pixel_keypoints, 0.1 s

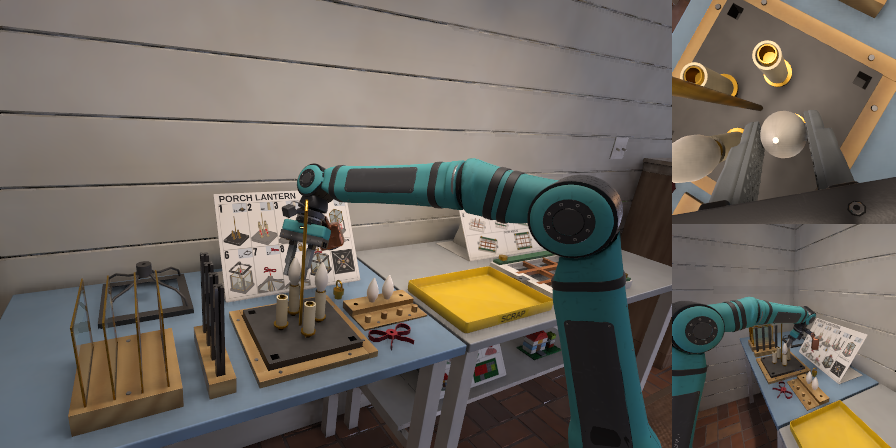R -97 116 933, -24 96 -13, -93 -19 33, 32. Base. Camera 555, 7 -95 -31

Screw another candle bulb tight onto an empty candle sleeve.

R479502486465575492453565506 B500500500
